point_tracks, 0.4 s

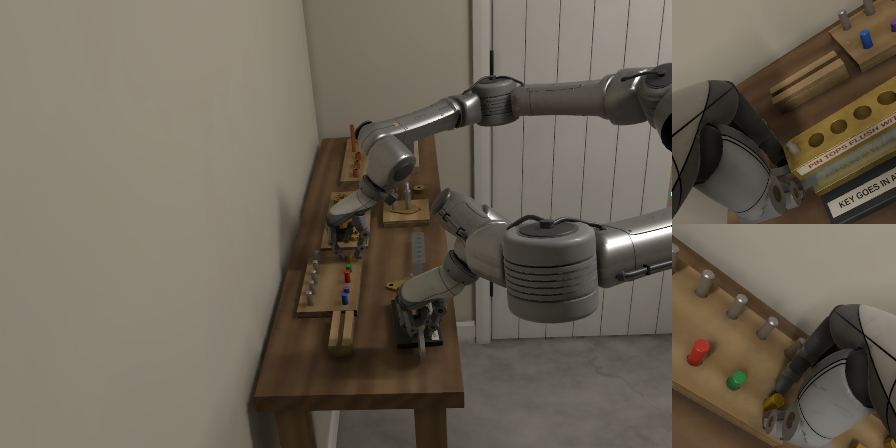R 29 64 1546, 10 88 46, -99 5 12, 8, tips 16 33 134, 17 68 135, 7 47 81, -11 44 72. L 148 192 1258, 4 86 51, 100 -5 0, 2, tips 16 -37 134, 17 -61 136, 7 -49 68, -11 -46 60. Base. Camera 810, -10 -88 -46
0: (342.9, 203.0, 1.491)
1: (354.7, 251.9, 1.544)
2: (341.8, 252.5, 1.548)
3: (0.016, 0.033, 0.134)
4: (0.017, 0.068, 0.135)
5: (0.007, 0.047, 0.081)
6: (-0.011, 0.044, 0.072)
10: (419.6, 275.6, 1.197)
11: (424.3, 330.8, 1.258)
12: (411.9, 331.3, 1.258)
13: (0.016, -0.037, 0.134)
14: (0.017, -0.061, 0.136)
15: (0.007, -0.049, 0.068)
16: (-0.011, -0.046, 0.060)
base: (0.000, 0.000, 0.000)

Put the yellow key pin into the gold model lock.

0: (343.1, 203.4, 1.491)
1: (354.9, 252.3, 1.545)
2: (341.8, 252.9, 1.548)
3: (0.015, 0.033, 0.134)
4: (0.016, 0.068, 0.135)
10: (420.9, 267.6, 1.147)
11: (430.6, 323.1, 1.212)
12: (411.3, 323.6, 1.214)
13: (0.015, -0.030, 0.134)
14: (0.016, -0.070, 0.135)
15: (0.007, -0.048, 0.076)
16: (-0.011, -0.044, 0.069)
